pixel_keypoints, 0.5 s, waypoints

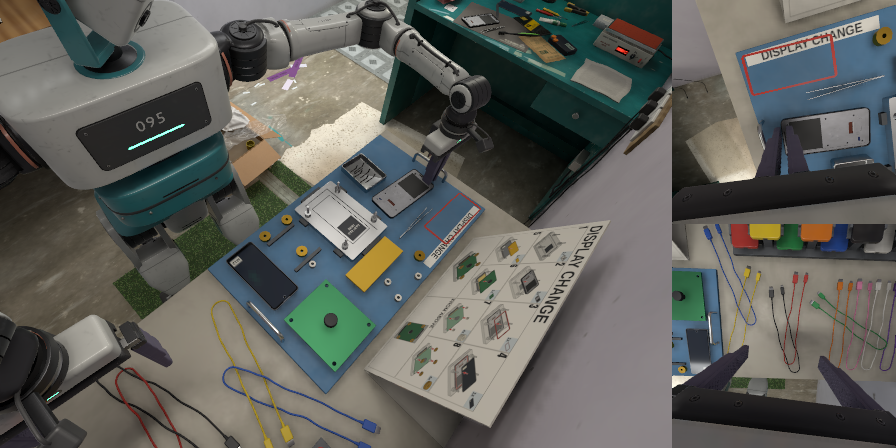R -296 224 468, -8 51 85, -76 52 -39, 128. L 246 -123 919, -8 52 85, -76 52 -39, 10. Base. Camera 1598, 8 -51 -85

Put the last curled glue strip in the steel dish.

R226731500 L608381503590433504594427500 B500500500
